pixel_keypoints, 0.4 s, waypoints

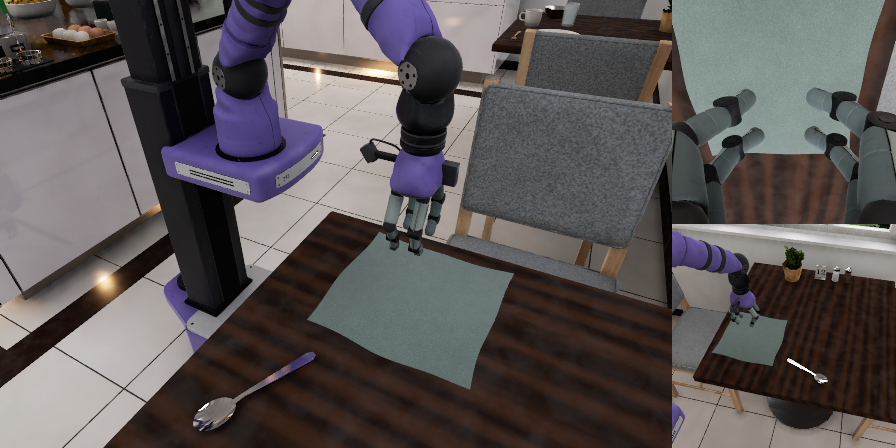R 119 16 686, 2 81 59, 49 -53 70, 39, tips 18 -30 146, 18 26 146, -18 26 146, -18 -26 146. Camera 536, -2 -81 -59

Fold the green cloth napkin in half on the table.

R563538431549656433566612442t500499500i500504500m500504500r500495501
